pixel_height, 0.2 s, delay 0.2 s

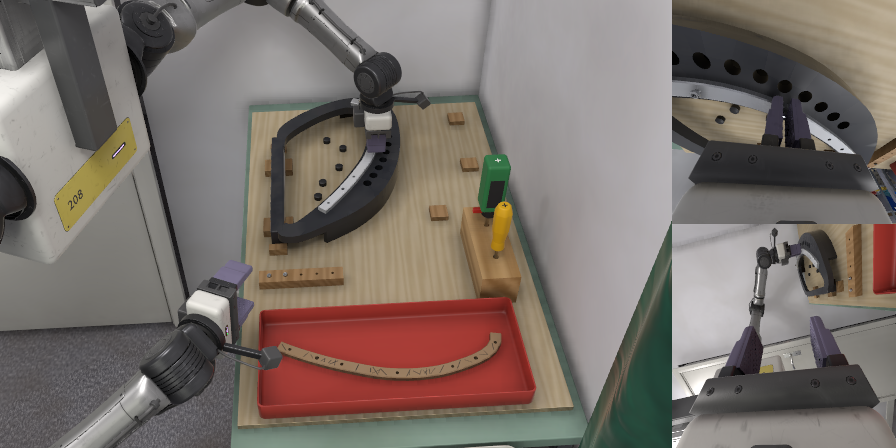R -162 841 742, 37 14 92, -5 99 -13, 60. L 67 996 1286, 0 100 0, 5 0 -100, 8. Base. Camera 1084, -1 69 72, 100 2 0

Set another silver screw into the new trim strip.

R238287243 L375143088500500500514 B500500500
